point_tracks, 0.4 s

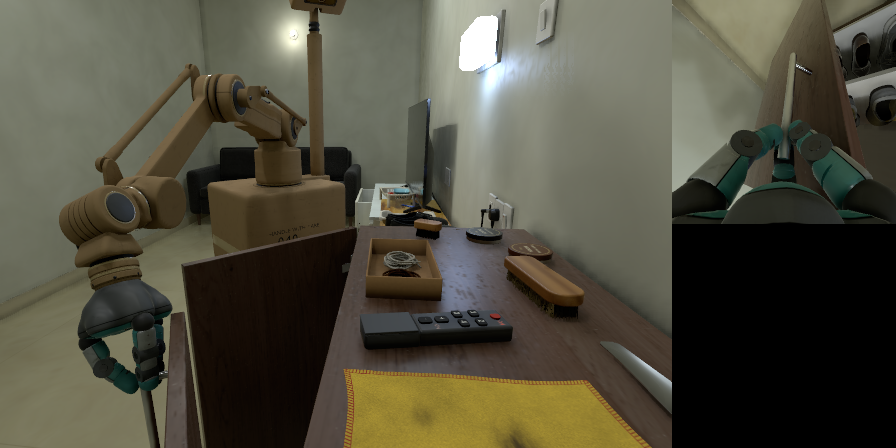R -251 194 474, 33 93 -14, 90 -26 36, 10, tips 0 -13 119, 14 8 122, -14 8 122. Camera 1027, -1 -97 -26
0: (117.7, 284.2, 0.491)
1: (127.9, 378.1, 0.469)
2: (152.9, 368.7, 0.479)
3: (0.000, -0.013, 0.119)
4: (0.014, 0.008, 0.122)
5: (-0.014, 0.008, 0.122)

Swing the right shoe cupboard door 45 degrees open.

0: (109.2, 284.8, 0.492)
1: (117.2, 379.4, 0.466)
2: (146.4, 368.2, 0.479)
3: (0.000, -0.014, 0.119)
4: (0.019, 0.011, 0.120)
5: (-0.016, 0.009, 0.122)
